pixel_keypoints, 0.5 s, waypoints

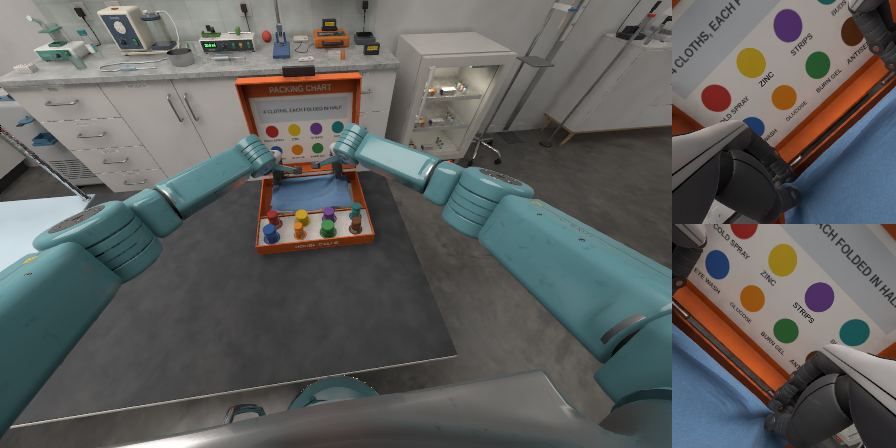R 3 -164 711, -2 50 86, -13 -86 50, 0, tips 16 35 124, 21 49 125, 4 49 124. L -175 -137 699, -2 50 87, 14 86 -49, 0, tips 14 -38 123, 21 -49 125, 6 -50 125. Base. Head -8 52. Camera 522, 0 -62 -79

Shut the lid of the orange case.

R501375500501432487499412513t500485500i499523500m499524502 L434388499443444487443423512t500517501i499477500m498477500
